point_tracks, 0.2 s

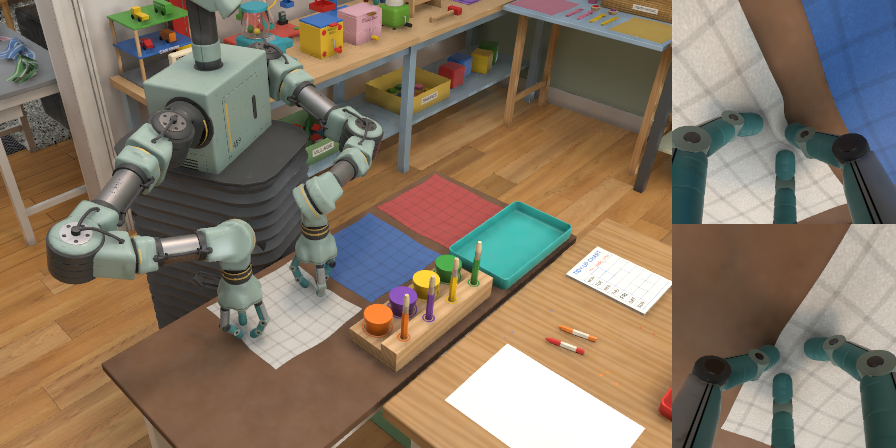R -194 223 1390, 1 81 59, 73 -41 55, 25, tips 0 -13 147, 24 14 146, -18 9 147. L -43 139 1504, 1 81 58, 73 -41 55, 23, tips 0 10 147, 25 -14 146, -19 -9 147. Base. Camera 1009, -1 -81 -59
0: (238.0, 285.7, 1.320)
1: (235.0, 333.5, 1.378)
2: (252.0, 323.0, 1.403)
3: (0.000, -0.013, 0.147)
4: (0.024, 0.014, 0.146)
5: (-0.018, 0.009, 0.147)
10: (314.9, 242.2, 1.434)
11: (323.4, 279.4, 1.516)
12: (309.4, 288.0, 1.492)
13: (0.000, 0.010, 0.147)
14: (0.025, -0.014, 0.146)
15: (-0.019, -0.009, 0.147)
base: (0.000, 0.000, 0.000)

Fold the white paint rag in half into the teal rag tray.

0: (238.9, 285.4, 1.322)
1: (237.0, 332.2, 1.383)
2: (251.5, 323.3, 1.404)
3: (0.000, -0.007, 0.147)
5: (-0.014, 0.008, 0.146)
10: (313.6, 243.4, 1.434)
11: (321.6, 280.7, 1.515)
12: (308.5, 288.7, 1.493)
13: (0.000, 0.007, 0.147)
14: (0.025, -0.014, 0.147)
15: (-0.018, -0.010, 0.146)
